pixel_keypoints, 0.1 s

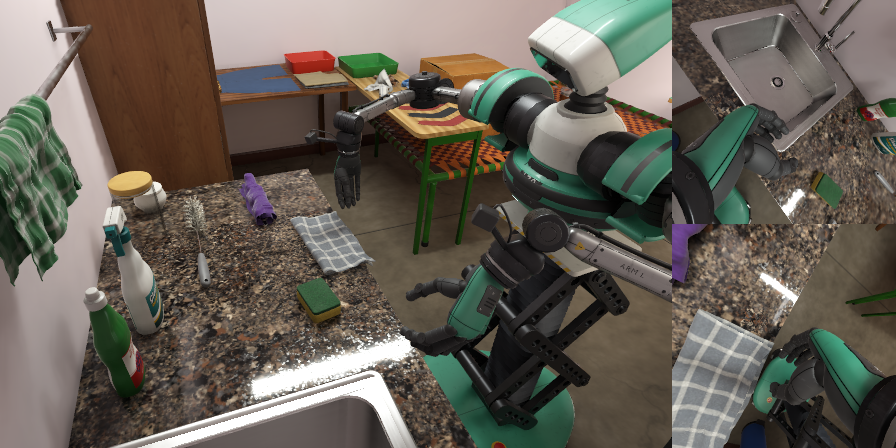R 29 -60 1205, 14 99 -5, -16 8 98, 42, tips 15 18 124, 21 75 125, 4 75 126, -12 76 121, -27 78 109. L 115 136 650, -67 21 71, 15 -90 40, 40, tips 15 -19 125, 21 -74 125, 4 -75 125, -13 -75 121, -27 -77 109. Base. Camera 826, -1 -82 -57

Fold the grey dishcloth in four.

R500393483509457495503456501t500499500i499501500m500501500r500501500l500501500 L647625500576602501573665498t500500500i500500500m500500500r500500500l500500500 B500500500
